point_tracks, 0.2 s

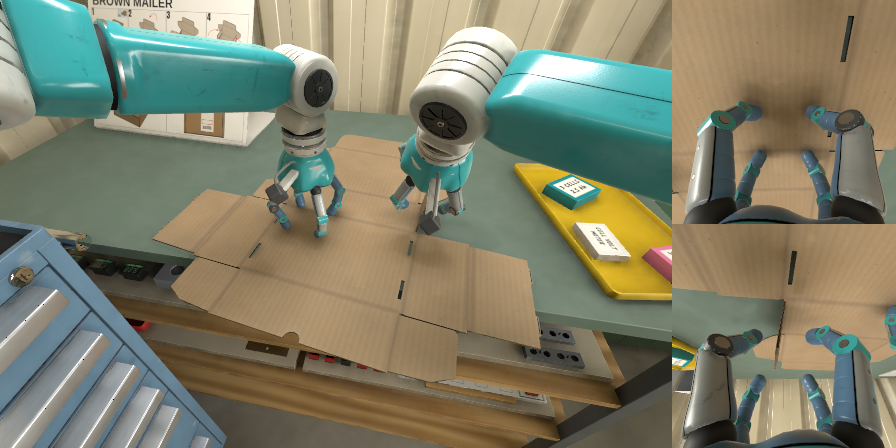R 135 -55 463, 13 27 95, -55 -78 30, 66, tips 0 -39 123, 39 0 123, 0 40 123, -40 0 123. L -44 -14 512, -1 73 68, -91 28 -32, 65, tips 0 39 123, 39 0 123, 0 -39 123, -40 0 123. Base. Head 9 42. Camera 350, 0 -74 -67
0: (440.3, 145.7, 0.348)
1: (443.7, 208.4, 0.450)
2: (407.5, 165.8, 0.476)
3: (0.000, -0.039, 0.123)
4: (0.039, 0.000, 0.123)
5: (0.000, 0.040, 0.123)
6: (-0.040, 0.000, 0.123)
10: (304.0, 149.9, 0.431)
11: (283.8, 221.7, 0.499)
12: (331.5, 207.8, 0.526)
13: (0.000, 0.039, 0.123)
14: (0.039, 0.000, 0.123)
15: (0.000, -0.039, 0.123)
16: (-0.040, 0.000, 0.123)
base: (0.000, 0.000, 0.000)
head: (0.152, 0.739)

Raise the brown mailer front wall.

0: (439.7, 151.1, 0.306)
1: (440.0, 210.8, 0.415)
2: (396.1, 166.6, 0.432)
5: (0.000, 0.040, 0.124)
6: (-0.040, 0.000, 0.124)
10: (304.2, 154.6, 0.434)
11: (282.4, 225.2, 0.502)
12: (331.3, 211.1, 0.530)
14: (0.040, 0.000, 0.124)
15: (0.000, -0.042, 0.124)
